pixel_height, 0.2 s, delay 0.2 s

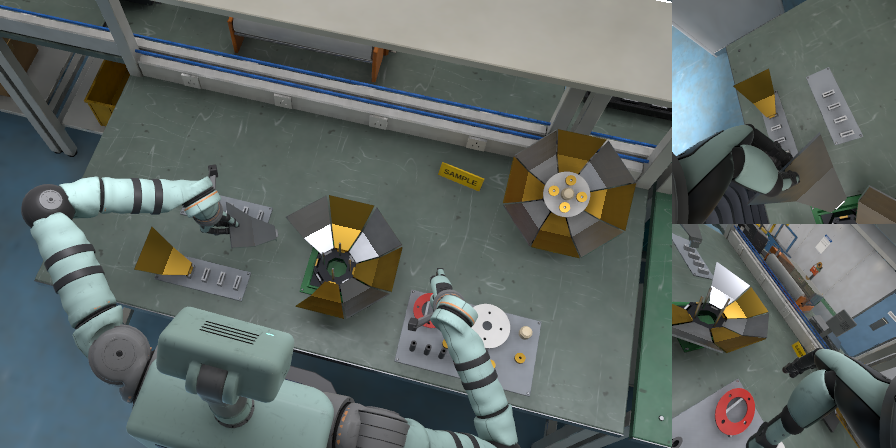R 199 1516 500, 0 100 0, 1 0 100, 81, tips 13 -10 103, 17 85 106, 3 88 105. L -260 1490 668, 64 75 14, 74 -66 15, 0, tips 13 -31 104, 20 -43 106, 6 -43 104. Base. Camera 1718, -1 91 41, 100 1 0

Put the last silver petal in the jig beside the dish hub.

R435298202t500500500i500503499 L262254227498475500500t500492498i499503499m500502499 B500500500
